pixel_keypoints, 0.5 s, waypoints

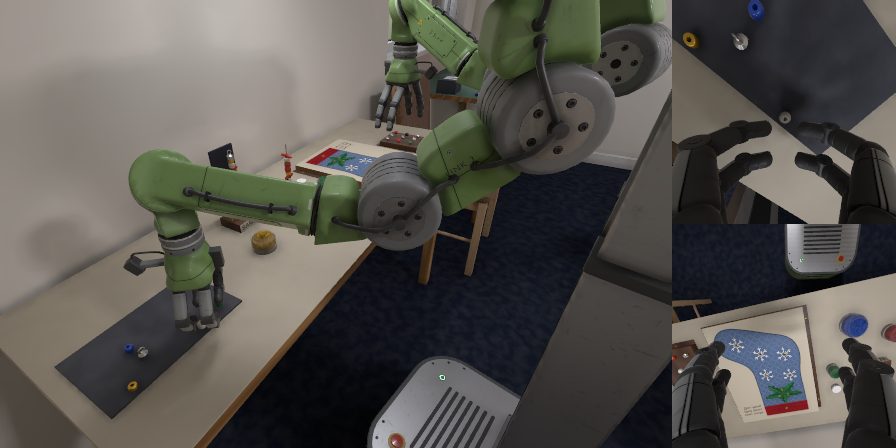R 173 -287 946, 2 83 55, -67 42 -61, 126, tips 18 -74 147, 18 74 147, -18 74 147, -18 -74 147. L -221 154 604, 3 83 56, -16 -55 82, 24, tips 18 20 131, 18 -20 131, -18 -20 131, -18 20 130. Base. Camera 495, -2 -83 -55

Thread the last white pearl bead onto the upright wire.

R566269500 L361576540378638530376664539t500500500i500500500m500500500r500500500
